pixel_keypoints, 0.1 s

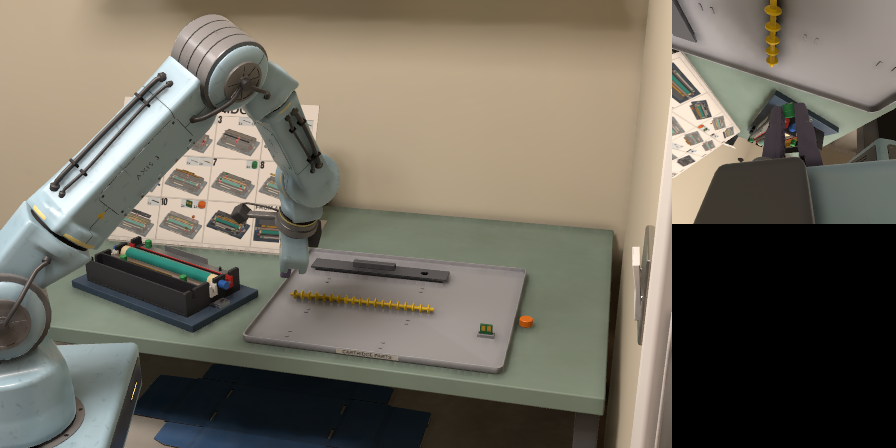R -85 67 1607, -21 73 65, 6 68 -73, 11. Base. Camera 1529, -2 -93 -37

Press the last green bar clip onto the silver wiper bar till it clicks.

R456478515430542510428553514 B500500500
